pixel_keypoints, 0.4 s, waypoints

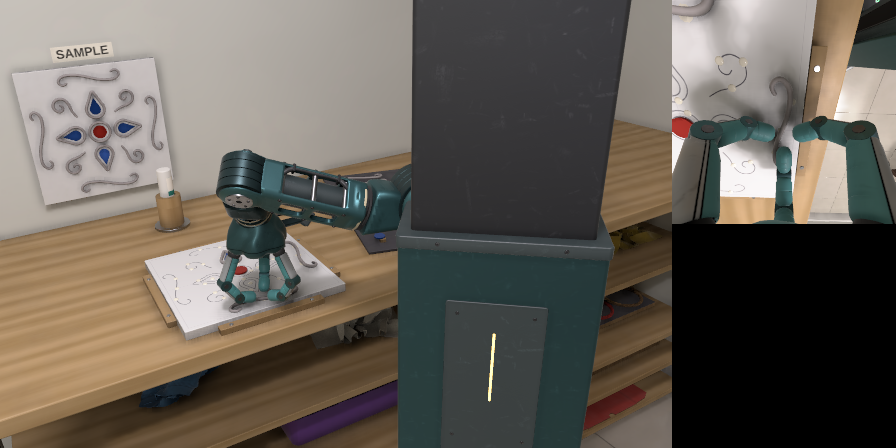R -119 120 1002, 4 91 41, 1 41 -91, 24, tips 0 -20 136, 17 10 136, -18 10 137. Base. Camera 538, -4 -91 -41

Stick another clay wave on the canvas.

R420503499428592501426614497t500500500i500500500m500500500 B500500500
